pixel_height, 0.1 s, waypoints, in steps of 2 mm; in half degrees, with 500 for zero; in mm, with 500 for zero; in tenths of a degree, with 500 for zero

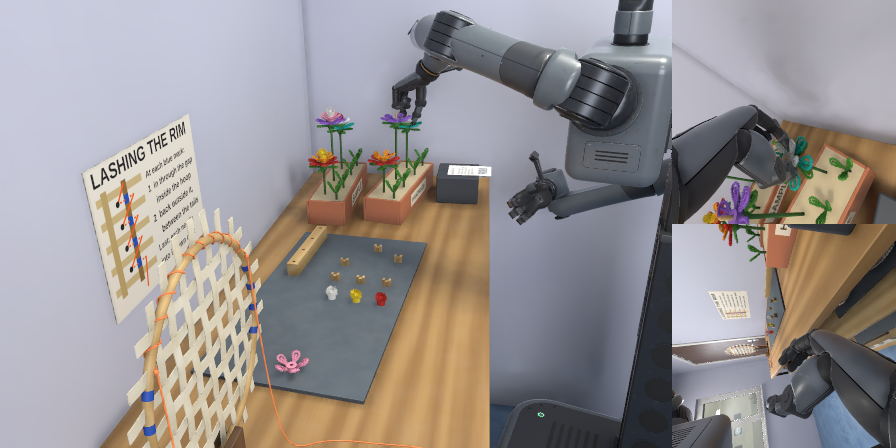R 440 550 1335, -9 -44 -89, -83 53 -18, 50, tips 17 13 124, 27 79 125, 6 80 125, -16 80 121. L 178 423 1636, -12 99 -5, 68 4 -74, 12, tips 17 -26 124, 25 -65 125, 6 -44 69, -13 -41 61. Base. Camera 1491, -2 41 91, 100 5 0

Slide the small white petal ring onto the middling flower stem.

R531195471501501500501t500499500i500500500m500500500r500500500 L407117534500500500503t500502500i500498500m500500500r500500500 B500500500
